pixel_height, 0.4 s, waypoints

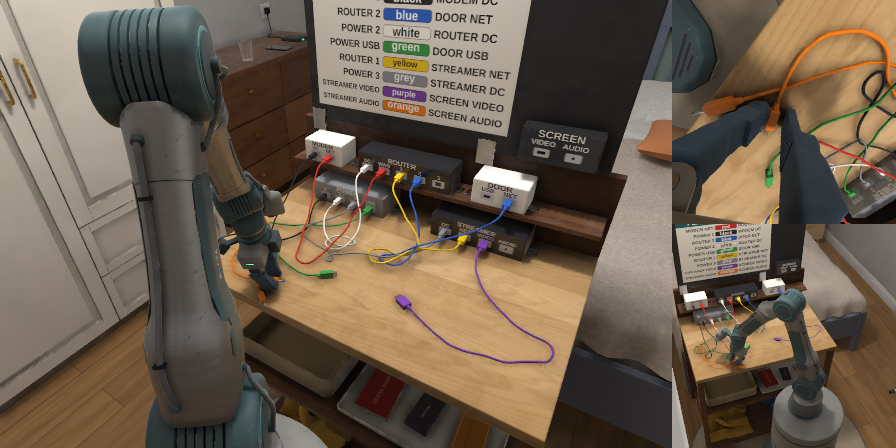R -170 631 748, 10 95 28, 12 -29 95, 20. Base. Camera 645, -3 56 83, 100 5 0

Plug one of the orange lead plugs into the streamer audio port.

R272274012499501501503 B500500500
